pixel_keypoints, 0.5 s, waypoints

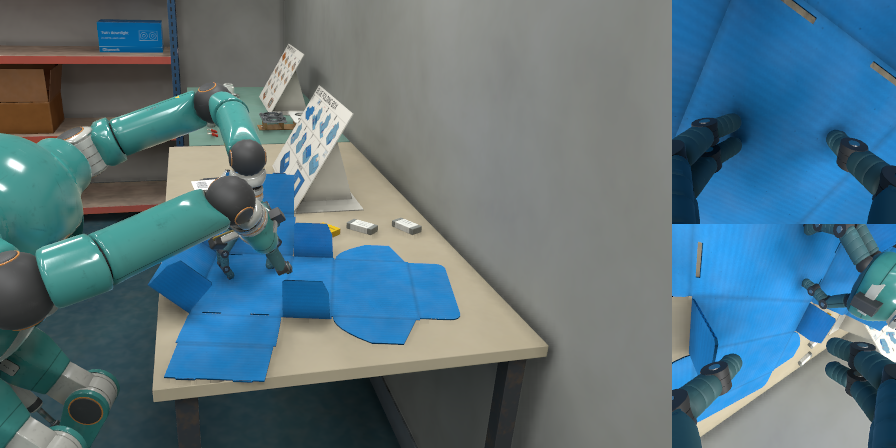R -105 39 1100, 20 31 93, -39 -85 37, 73, tips 0 -46 146, 12 44 146, -12 44 146. L -181 88 1280, -4 93 36, 88 -14 45, 73, tips 0 46 145, 12 -44 146, -12 -45 146. Base. Camera 591, 3 -92 -38

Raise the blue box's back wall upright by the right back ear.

R466564496502584510471529492t500501500i500500500m500499501 L412491505435565507390577505t500500500i500494501m500501500 B500500500
